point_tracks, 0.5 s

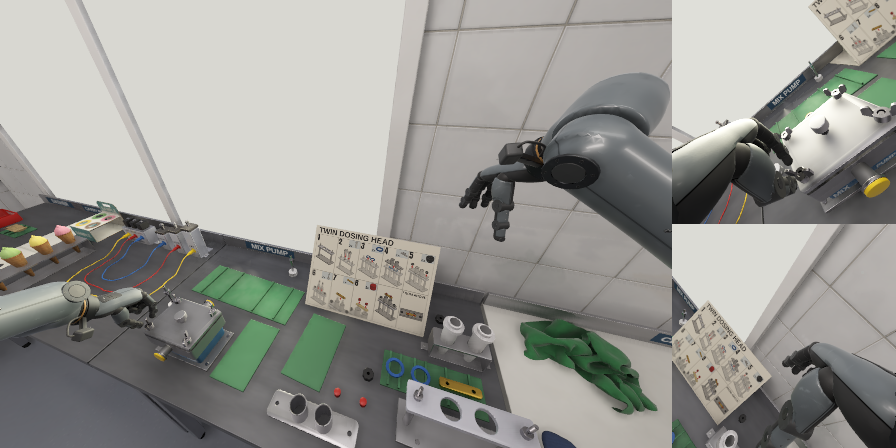R 293 -15 447, 0 84 55, 4 -55 83, 96, tips 17 -13 122, 29 106 123, 6 107 125, -18 107 121. L -540 265 630, -1 78 62, -30 59 -75, 5, tips 17 -31 123, 25 -62 124, 6 -44 74, -13 -40 66. Base. Camera 715, 0 -84 -55
0: (507.3, 155.3, 0.381)
1: (498.5, 232.6, 0.398)
2: (468.4, 201.9, 0.495)
3: (0.017, -0.013, 0.122)
4: (0.029, 0.106, 0.123)
5: (0.006, 0.107, 0.125)
6: (-0.018, 0.107, 0.121)
10: (117.7, 292.0, 0.555)
11: (138.8, 321.3, 0.621)
12: (147.3, 313.1, 0.640)
13: (0.017, -0.031, 0.123)
14: (0.025, -0.062, 0.124)
15: (0.006, -0.044, 0.074)
16: (-0.013, -0.040, 0.066)
base: (0.000, 0.000, 0.000)

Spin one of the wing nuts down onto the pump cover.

0: (507.5, 155.4, 0.380)
1: (498.7, 232.7, 0.398)
2: (468.6, 201.9, 0.495)
10: (112.4, 285.1, 0.542)
11: (134.5, 315.7, 0.607)
12: (143.3, 307.5, 0.626)
13: (0.017, -0.030, 0.123)
14: (0.025, -0.061, 0.124)
